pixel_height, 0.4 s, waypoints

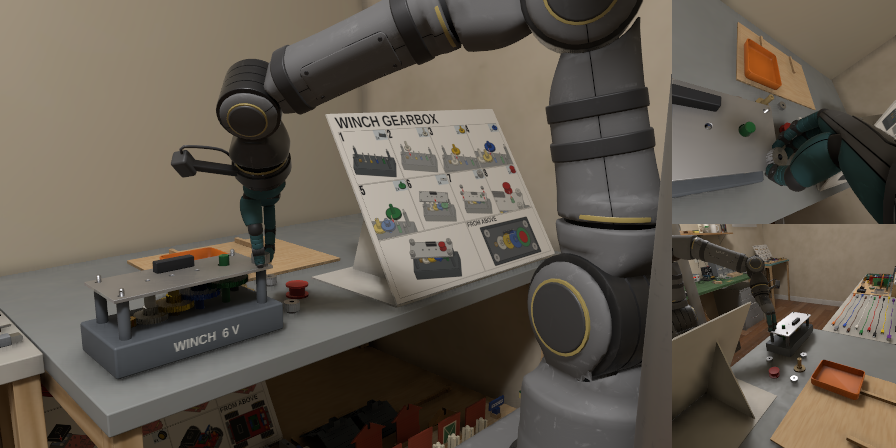R -94 192 728, 1 100 -2, 2 2 100, 15, tips 13 26 104, 20 54 105, 5 53 104. Base. Camera 290, 0 20 98, 100 1 0

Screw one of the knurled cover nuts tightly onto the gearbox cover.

R260254099501540501487t500502500i500498500m500499500 B500500500
